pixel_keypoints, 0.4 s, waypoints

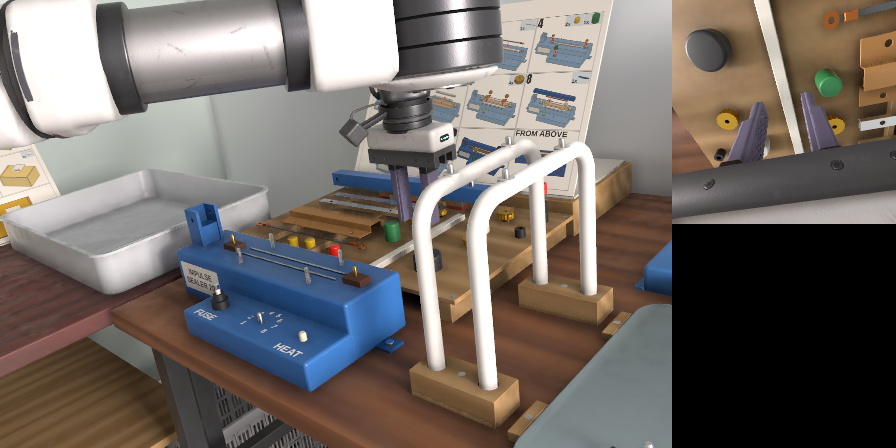R 112 -15 843, 16 93 33, -70 -13 70, 34. Base. Camera 328, -15 -93 -33

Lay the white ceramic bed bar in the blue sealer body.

R572383511598514511567506511 B500500500
